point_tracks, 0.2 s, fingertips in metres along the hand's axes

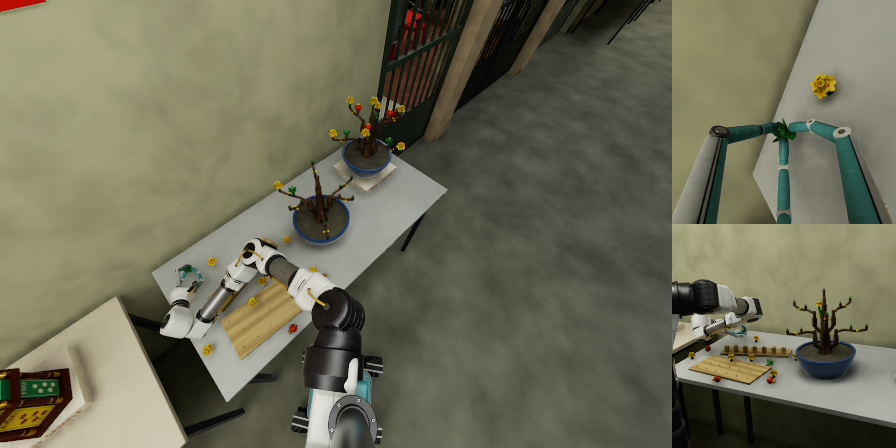R -644 199 1063, -35 -49 80, 17 80 57, 18, tips 0 -17 199, 13 7 199, -13 7 199. Base. Head -83 58. Camera 1054, 0 -53 -85
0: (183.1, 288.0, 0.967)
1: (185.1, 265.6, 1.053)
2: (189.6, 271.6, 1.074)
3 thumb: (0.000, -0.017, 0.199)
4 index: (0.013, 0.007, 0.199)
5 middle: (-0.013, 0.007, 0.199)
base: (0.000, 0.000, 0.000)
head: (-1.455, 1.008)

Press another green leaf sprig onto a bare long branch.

0: (183.3, 288.1, 0.973)
1: (187.3, 267.9, 1.067)
2: (190.0, 271.5, 1.079)
3 thumb: (0.000, -0.011, 0.197)
4 index: (0.005, 0.002, 0.195)
5 middle: (-0.004, 0.003, 0.196)
head: (-1.454, 1.008)
